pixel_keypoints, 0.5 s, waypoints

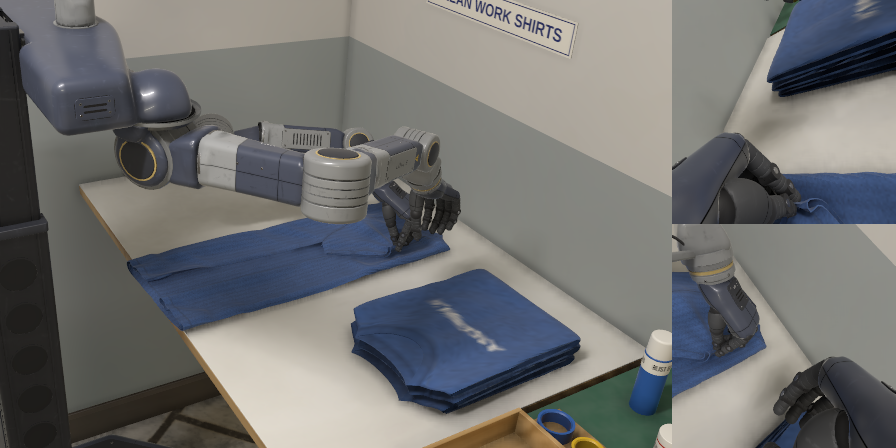R 167 10 1545, -7 88 47, 54 -37 76, 26, tips 15 27 124, 21 67 125, 4 67 125, -13 68 121, -28 70 110. L 133 43 1748, -4 88 46, -92 -21 33, 0, tips 13 -46 124, 22 -52 126, 3 -49 126, -12 -48 122, -28 -50 110. Base. Camera 1692, 7 -88 -47

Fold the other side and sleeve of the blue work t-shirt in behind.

R593421500579514499592499502t500500500i500500500m500500500r500500500l500500500 L565454500550524503571532497t502522500i499484499m501481499r500480500l501480500 B500500500
